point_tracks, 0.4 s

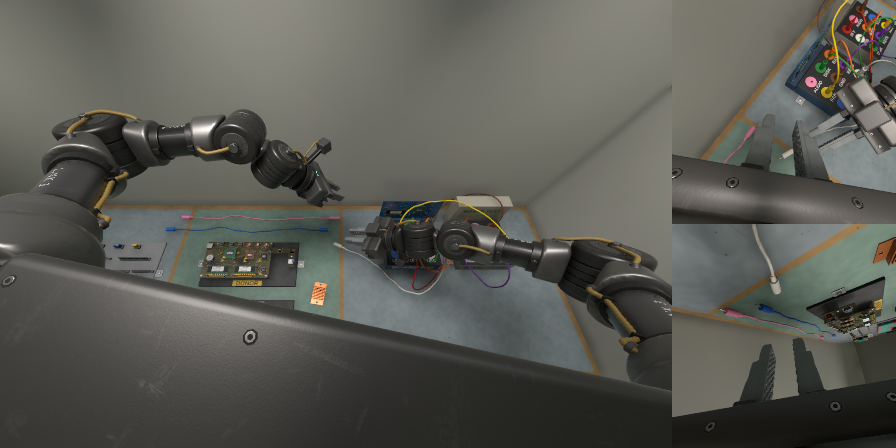R 47 35 727, -73 -1 68, -43 79 -44, 21. L 3 -83 655, 59 16 79, 39 80 -46, 21. Base. Head 12 60. Camera 759, 0 -50 -87
0: (386.3, 237.0, 0.645)
1: (353.5, 229.5, 0.736)
2: (348.0, 240.7, 0.718)
10: (305.0, 177.6, 0.560)
11: (339.0, 197.3, 0.646)
12: (333.0, 186.0, 0.664)
base: (0.000, 0.000, 0.000)
head: (0.202, 1.050)

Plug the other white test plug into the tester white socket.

0: (380.3, 248.6, 0.697)
1: (350.6, 239.0, 0.788)
2: (345.0, 249.4, 0.770)
10: (305.1, 177.7, 0.560)
11: (339.1, 197.4, 0.645)
12: (333.1, 186.1, 0.664)
